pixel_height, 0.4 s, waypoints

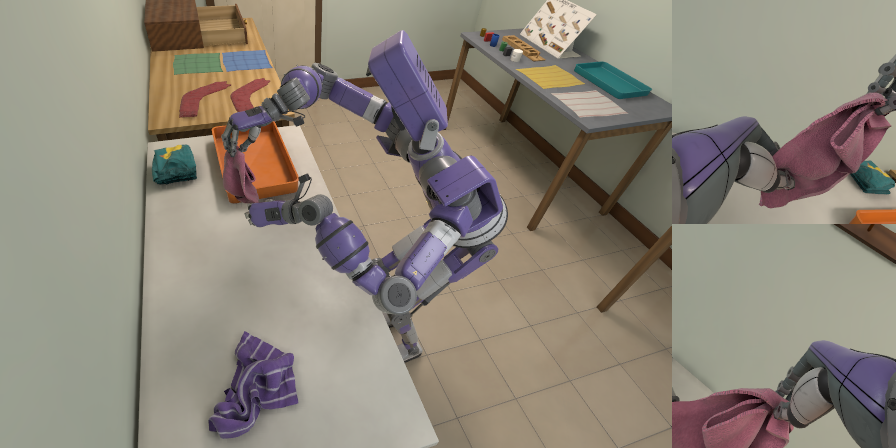R -243 660 919, -40 89 -19, -80 -45 -40, 4, tips 12 36 125, 21 54 127, 2 56 126, -13 49 123. L -188 789 833, -40 59 70, 90 8 44, 0, tips 15 -42 125, 21 -55 127, 3 -50 126, -13 -47 121. Base. Camera 1034, 4 71 70, 100 -5 0

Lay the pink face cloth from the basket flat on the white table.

R236155345502500493496t507536482i498475488m502487494r501497499 L255200292463507499500t504463481i499523490m501511494r500500500 B500500500
